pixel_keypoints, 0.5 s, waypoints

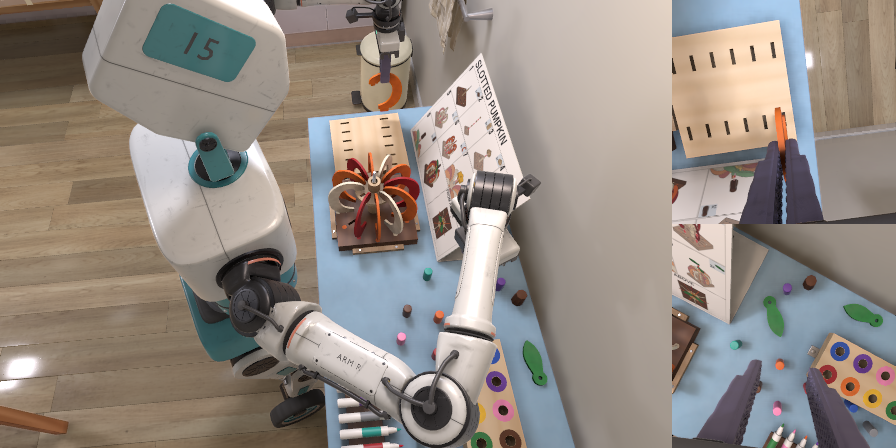R 267 69 903, 18 43 88, 41 78 -47, 47. L 133 -406 1307, 6 49 87, -9 -87 49, 5. Base. Camera 1138, -6 -49 -87

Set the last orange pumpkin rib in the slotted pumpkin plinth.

R644514500 L543222426544277430541284434
